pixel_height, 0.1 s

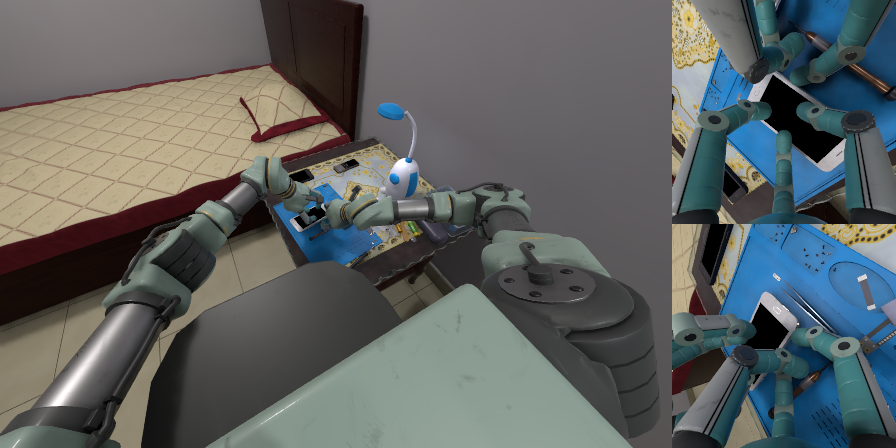R -29 574 492, -43 71 56, 43 71 -56, 19, tips 0 17 120, 15 9 146, -15 9 147. L -80 564 503, 36 89 27, 16 23 -96, 31, tips 0 24 146, 21 -12 145, -20 -11 145. Camera 598, 0 78 62, 100 0 0

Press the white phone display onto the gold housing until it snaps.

R326215024500500500499t500500501i500500500m500500500 L311211030500500500504t500502501i502499501m497499501
